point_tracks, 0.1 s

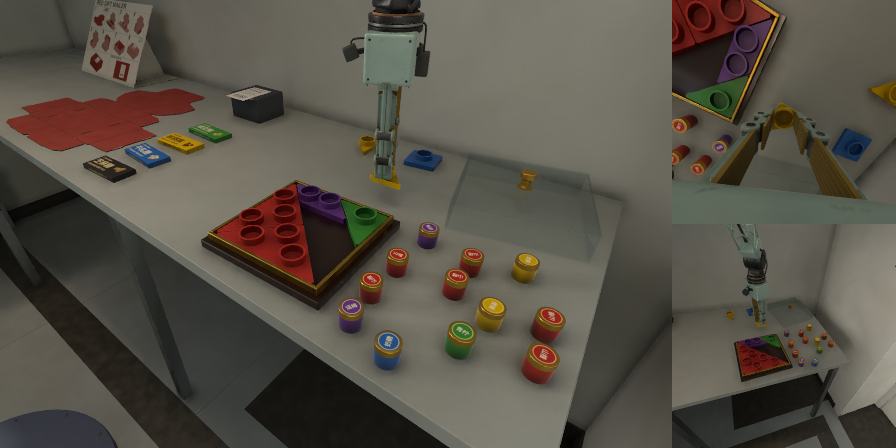R 99 -125 763, 1 81 58, 25 -56 79, 40. Base. Camera 1236, 1 -82 -57
0: (388.9, 100.3, 0.693)
1: (382.2, 167.1, 0.739)
2: (386.7, 153.9, 0.786)
base: (0.000, 0.000, 0.000)

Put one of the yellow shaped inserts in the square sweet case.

0: (364.8, 100.7, 0.651)
1: (362.9, 171.5, 0.696)
2: (359.6, 158.0, 0.743)
